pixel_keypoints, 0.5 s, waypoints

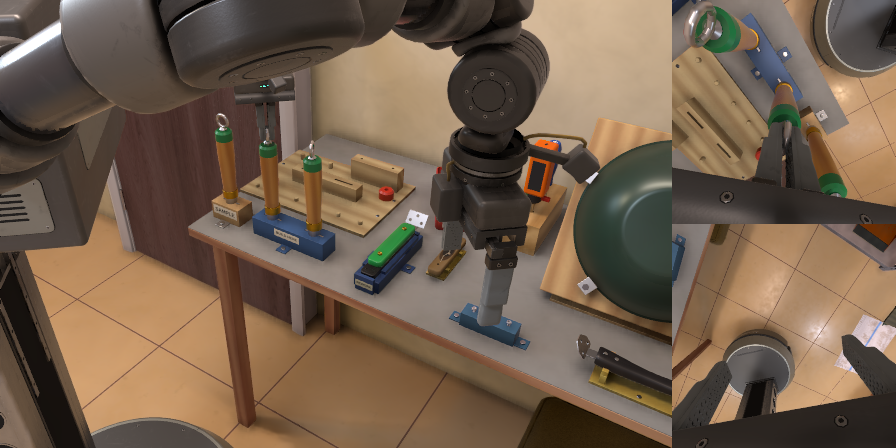R 137 51 633, 0 82 57, 14 56 -81, 110. L -135 -178 1207, 0 82 57, -98 10 -15, 6. Base. Camera 771, 0 -82 -57

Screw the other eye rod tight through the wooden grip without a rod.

R647420500 L426275501428361507433366493 B500500500
